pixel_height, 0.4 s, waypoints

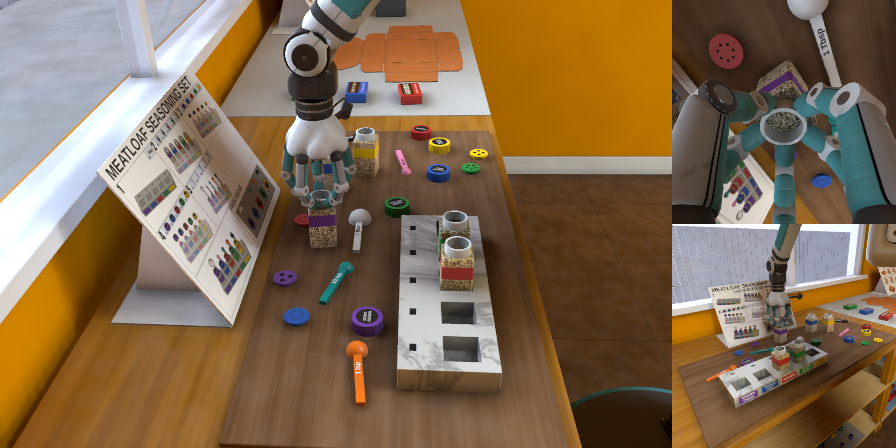R -51 556 980, 0 100 0, 11 0 -99, 30, tips 0 -25 146, 24 -6 145, 12 19 144, -12 18 144, -22 -7 145. Base. Camera 660, -2 53 85, 100 4 0

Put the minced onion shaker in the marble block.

R337188146500503500485t500518491i478503488m490484490r512484489l520505489
